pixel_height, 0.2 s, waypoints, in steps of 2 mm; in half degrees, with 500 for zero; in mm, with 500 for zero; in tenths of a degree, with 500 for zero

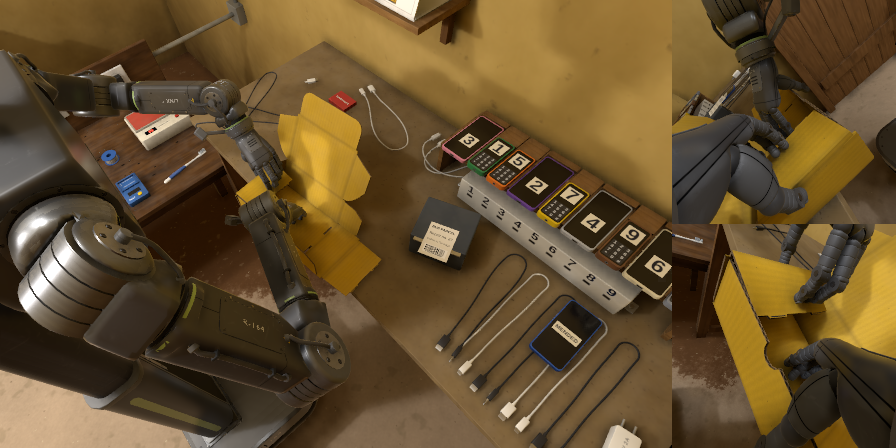R -190 796 496, -6 99 -12, 22 13 97, 81, tips 13 -14 102, 18 89 104, 4 78 107, -11 90 102, -24 88 86. L -241 741 616, 3 100 -2, -65 3 76, 46, tips 13 -16 104, 19 -75 105, 4 -74 104, -11 -65 103, -23 -67 92. Base. Camera 1668, -7 84 54, 100 9 0

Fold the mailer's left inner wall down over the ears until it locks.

R285234430494501503496t499507502i500501500m501500502r500499501l500500500 L263178458503499503487t499505500i499507500m499505502r500496500l500495500 B500500500
